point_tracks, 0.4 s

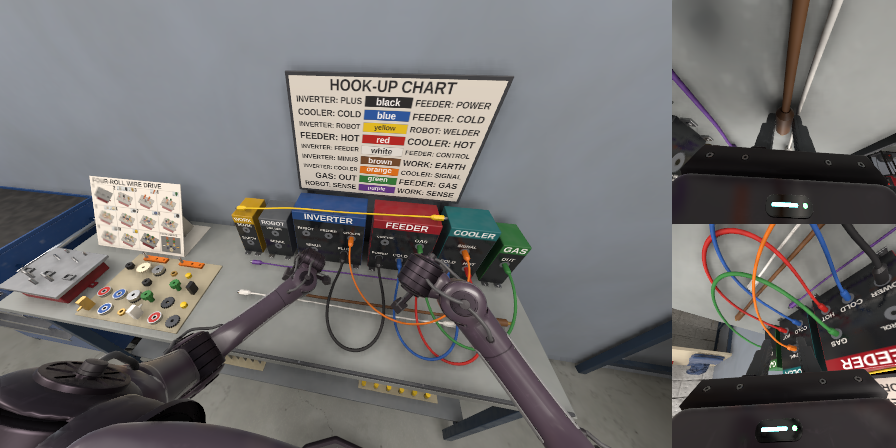R 268 154 592, 52 28 81, -61 -53 58, 36. L -177 239 802, -50 61 62, -14 65 -75, 23. Base. Camera 1608, 0 -75 -66
0: (427.8, 277.7, 0.495)
1: (445.9, 288.9, 0.576)
2: (427.5, 274.4, 0.608)
10: (299.0, 274.0, 0.728)
11: (283.8, 295.1, 0.785)
12: (287.5, 284.6, 0.818)
base: (0.000, 0.000, 0.000)

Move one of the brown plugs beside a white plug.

0: (427.7, 277.4, 0.496)
1: (445.7, 288.6, 0.577)
2: (427.3, 274.2, 0.609)
10: (296.6, 273.7, 0.721)
11: (282.8, 291.8, 0.789)
12: (284.5, 286.9, 0.804)
